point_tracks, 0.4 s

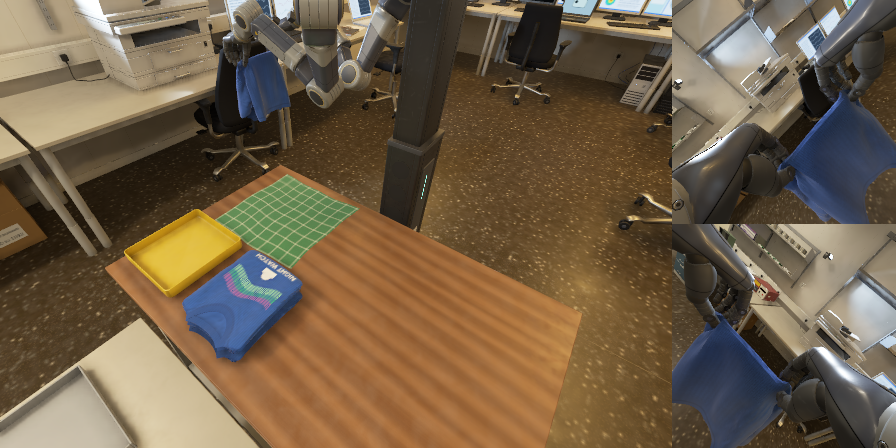R -242 -668 1283, -24 66 71, -92 -39 5, 1, tips 14 43 121, 22 59 125, 4 60 124, -12 56 122, -28 57 109. L -336 -583 1189, -14 58 81, 54 73 -42, 1, tips 19 -41 123, 20 -59 126, 4 -57 125, -12 -52 122, -28 -54 109. Base. Camera 1514, 1 -73 -68
0: (276.6, 17.7, 1.198)
1: (275.6, 52.7, 1.283)
2: (270.6, 50.7, 1.284)
3: (0.014, 0.043, 0.121)
4: (0.022, 0.059, 0.125)
5: (0.004, 0.060, 0.124)
6: (-0.012, 0.056, 0.122)
7: (-0.028, 0.057, 0.109)
10: (238.9, 26.7, 1.093)
11: (243.3, 63.3, 1.185)
12: (240.8, 60.2, 1.194)
13: (0.019, -0.041, 0.123)
14: (0.020, -0.059, 0.126)
15: (0.004, -0.057, 0.125)
16: (-0.012, -0.052, 0.122)
17: (-0.028, -0.054, 0.109)
base: (0.000, 0.000, 0.000)

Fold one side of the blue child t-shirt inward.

0: (276.6, 17.7, 1.198)
1: (275.4, 52.6, 1.283)
2: (270.8, 50.7, 1.284)
3: (0.017, 0.051, 0.118)
4: (0.021, 0.051, 0.122)
5: (0.005, 0.057, 0.123)
10: (238.9, 26.7, 1.092)
11: (243.2, 63.2, 1.185)
12: (240.8, 60.3, 1.193)
13: (0.017, -0.053, 0.118)
14: (0.020, -0.048, 0.122)
15: (0.004, -0.053, 0.124)
base: (0.000, 0.000, -0.018)
